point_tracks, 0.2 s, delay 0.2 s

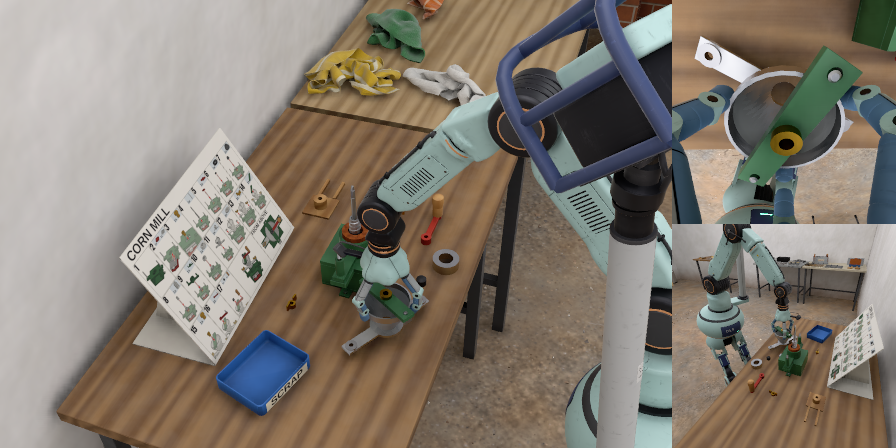R 99 152 1577, 7 73 68, 78 -46 42, 91, tips 0 -54 146, 46 27 146, -46 27 147. Base. Camera 2075, -6 -74 -67
0: (383.5, 257.4, 1.495)
1: (363.4, 314.3, 1.554)
2: (406.0, 285.9, 1.600)
3: (0.000, -0.054, 0.146)
4: (0.046, 0.027, 0.146)
5: (-0.046, 0.027, 0.147)
base: (0.000, 0.000, 0.000)

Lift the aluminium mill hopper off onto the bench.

0: (384.0, 266.2, 1.509)
1: (366.5, 320.4, 1.570)
2: (403.1, 296.1, 1.611)
3: (0.000, -0.009, 0.133)
4: (-0.009, -0.005, 0.118)
5: (0.010, -0.004, 0.118)
